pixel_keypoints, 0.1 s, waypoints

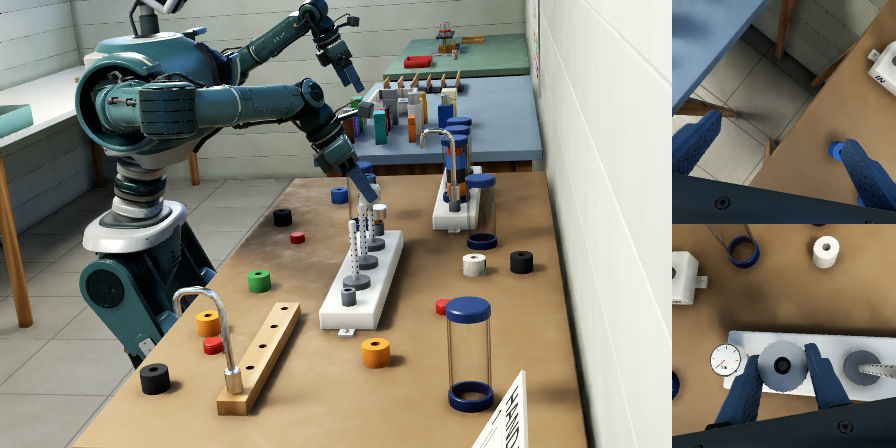R 60 -59 1645, 57 77 29, 8 30 -95, 39. L 42 -356 2289, 47 80 37, 26 27 -93, 110. Base. Camera 588, -8 -95 -30

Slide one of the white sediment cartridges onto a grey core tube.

R495390504531462501533473507 L493229500523295500508285500 B500500500
